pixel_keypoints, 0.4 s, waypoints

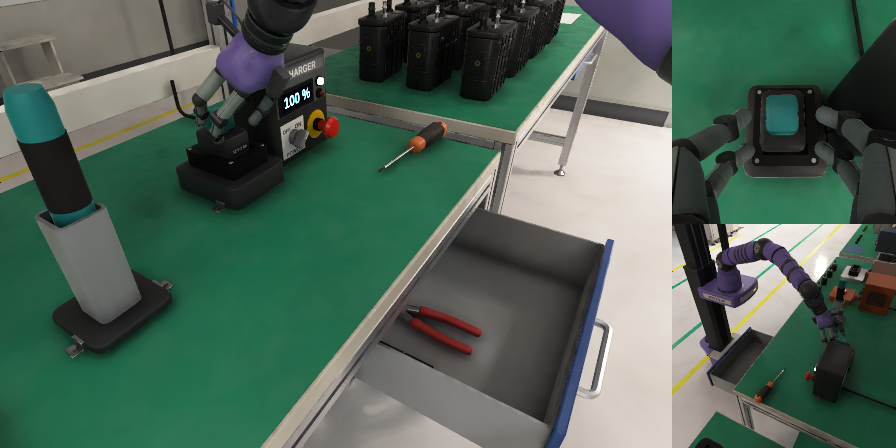R -159 -157 652, -47 48 74, 55 -50 67, 57, tips 18 -37 147, 18 37 146, -18 38 146, -18 -37 146. Camera 1166, -3 -81 -58

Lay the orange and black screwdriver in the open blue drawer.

R458214427407330438441306437t500503500i500496500m500496500r500504500
